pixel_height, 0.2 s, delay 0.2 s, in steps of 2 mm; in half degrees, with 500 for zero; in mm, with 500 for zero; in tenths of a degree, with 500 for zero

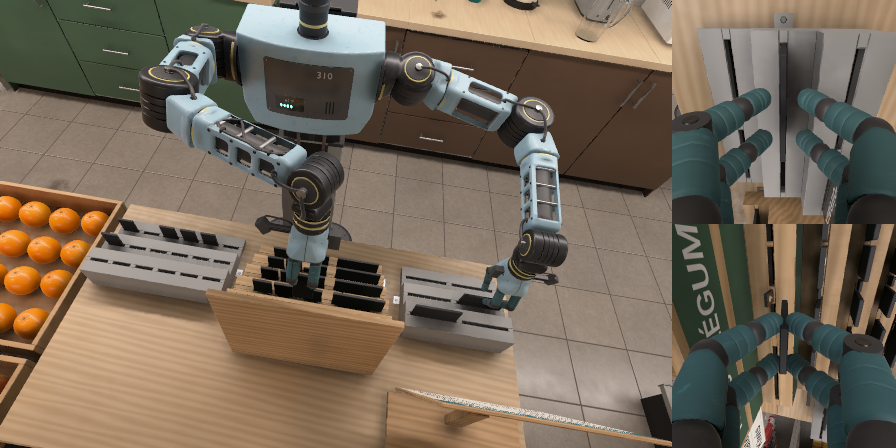R -2 634 318, -5 97 -24, 14 25 96, 0, tips 19 -8 130, 19 9 131, -19 7 131, -19 -9 131. L 459 812 381, 0 100 0, -14 0 -99, 18, tips 19 17 131, 19 -17 131, -19 -17 131, -19 18 131. Base. Camera 1754, 7 82 57, 100 -9 0

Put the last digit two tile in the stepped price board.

R311286550497500500499t500511495i500482491m500480489r500519490 L492294471500500500501t500501500i500500500m500500500r500501500 B500500500
